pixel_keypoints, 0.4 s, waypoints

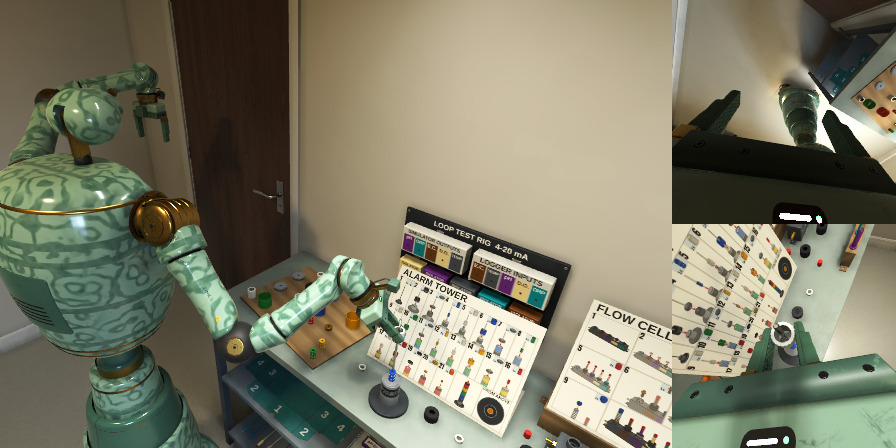R 154 268 999, 62 73 27, -14 45 -88, 27. L -668 -322 1487, -5 88 47, 91 23 -34, 110. Base. Camera 943, 4 -88 -46

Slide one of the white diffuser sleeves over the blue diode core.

R529650537557688532557704540 L313318500
